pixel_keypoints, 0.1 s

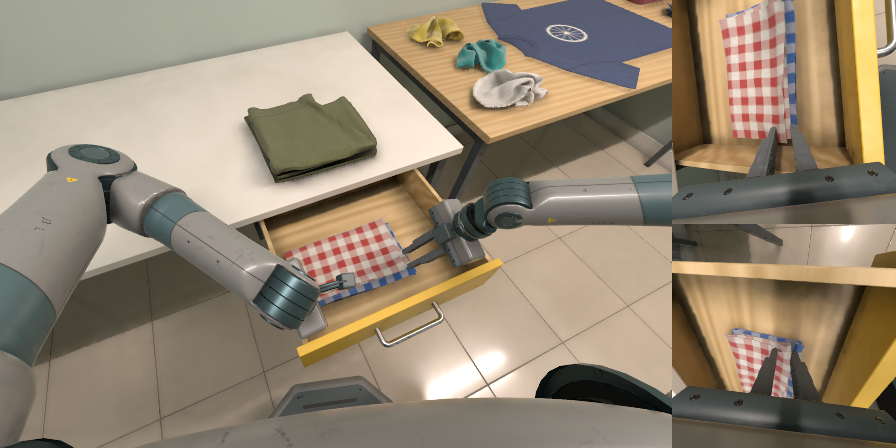R 179 78 716, -43 44 79, 29 90 -34, 24. L -58 161 661, 3 24 97, 42 88 -23, 24. Base. Head -7 55. Camera 1354, 0 -57 -82

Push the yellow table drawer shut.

R612521489574543490581569487 L467614486479632484471604488 B500500500
